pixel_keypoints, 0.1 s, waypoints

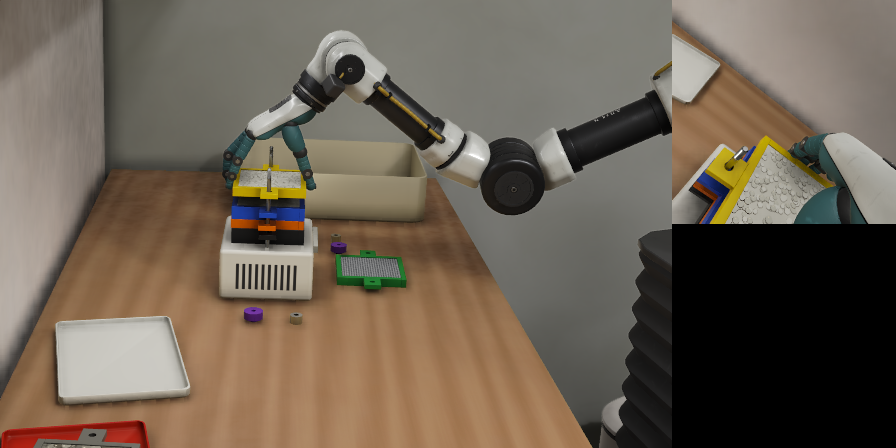R -102 -64 1721, -4 95 29, -100 -2 -7, 96, tips 15 -15 122, 21 108 123, 4 107 124, -13 106 121, -28 103 103. Base. Camera 623, 5 -95 -30

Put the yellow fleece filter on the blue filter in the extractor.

R436337504469453503398450503t500522505i499487504m500493501r500494502l500500501 B500500500
